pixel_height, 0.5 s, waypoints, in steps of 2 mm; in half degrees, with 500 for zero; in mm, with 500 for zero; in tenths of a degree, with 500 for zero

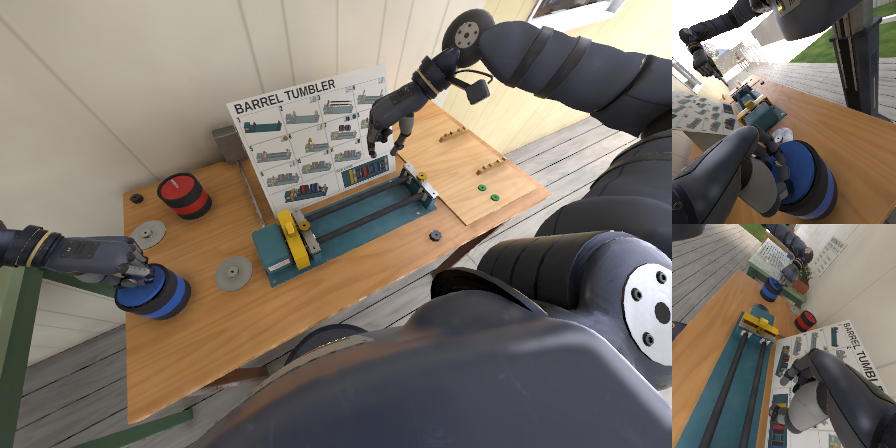R 109 346 405, 0 100 0, -99 0 -16, 17, tips 15 24 125, 16 69 126, 7 43 74, -9 40 66, -21 39 59. L -394 453 136, 11 99 -11, -98 9 -19, 0, tips 18 -40 106, 19 -55 107, 7 -45 63, -10 -43 56, -22 -42 51. Base. Camera 1387, 0 85 52, 100 0 0

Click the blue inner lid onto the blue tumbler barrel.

R383151520500500500501t500499500i500500500m500500500r500500500l500500499 L146285462518500504500t500495498i501504498m500500500r500500500l500500500 B500500500
